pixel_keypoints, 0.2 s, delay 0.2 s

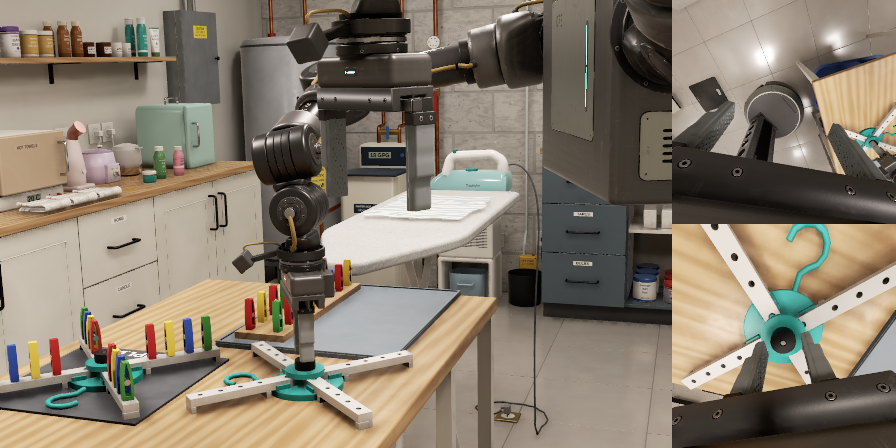R -47 182 1321, 3 98 18, -19 -17 97, 40. L 36 -31 819, 3 98 18, -58 -12 80, 110. Base. Camera 469, -3 -98 -17

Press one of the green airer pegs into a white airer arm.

R456515538459636542458622534 L535250500
